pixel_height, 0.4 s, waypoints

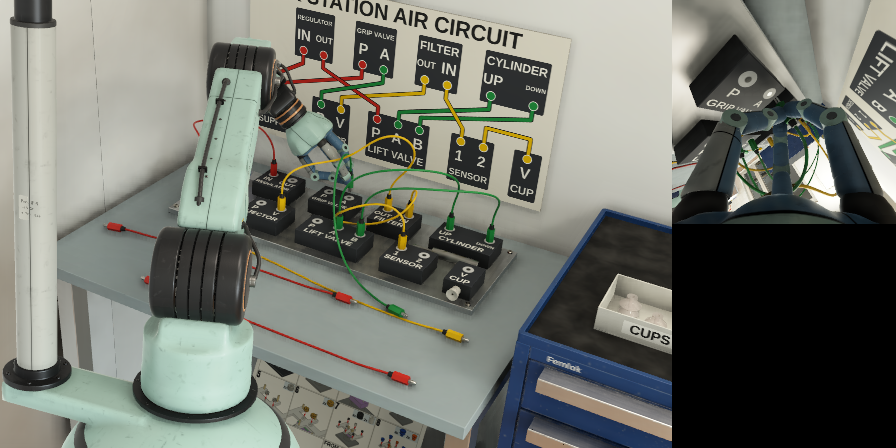R 67 850 1695, 68 72 -13, 72 -69 -2, 2, tips 0 -5 141, 10 2 144, -11 0 144. Base. Camera 934, 3 49 87, 100 -6 0

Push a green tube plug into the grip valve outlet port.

R344179080498497500512t500513491i474489481m528490480 B500500500
